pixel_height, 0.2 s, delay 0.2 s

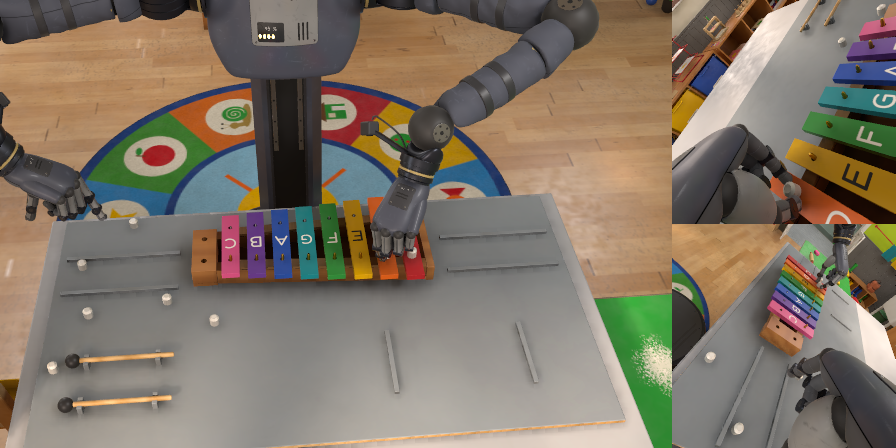R -437 964 981, 0 100 0, 100 0 1, 71, tips 15 -12 123, 15 105 124, 6 43 76, -10 41 66, -22 39 60. L 96 1026 964, 0 100 1, 49 -1 87, 4, tips 15 -33 124, 15 -60 126, 7 -44 71, -10 -40 63, -21 -39 57. Camera 1104, 1 71 71, 100 -1 0

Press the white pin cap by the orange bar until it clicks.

R067221122500500500476t500518501i499482501m500500498r500500500l500500500 L407236107500500500503t500503500i500496500m500500500r500500500l500500500
